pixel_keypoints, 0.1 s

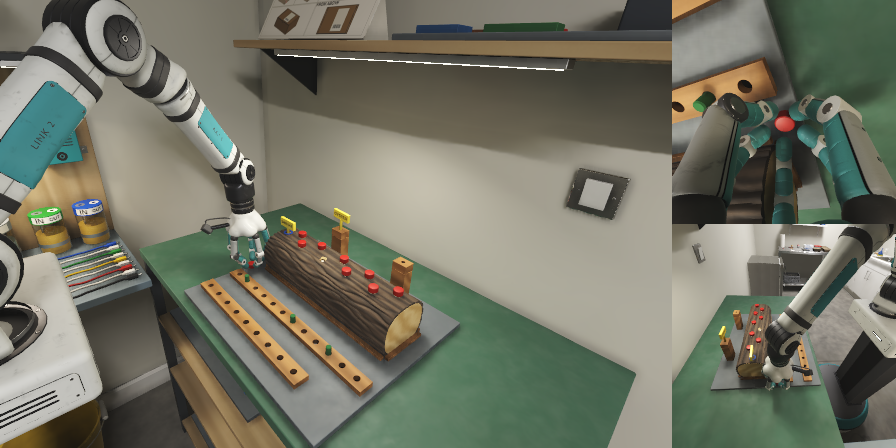R -235 100 977, 4 91 41, 50 -37 78, 30, tips 0 -23 147, 21 -7 147, 13 18 147, -13 18 147, -22 -7 147. Base. Camera 561, 4 -90 -43

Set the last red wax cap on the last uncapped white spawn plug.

R409497503410560507420550499t500505500i494502500m497496500r503496500l506501500 B500500500
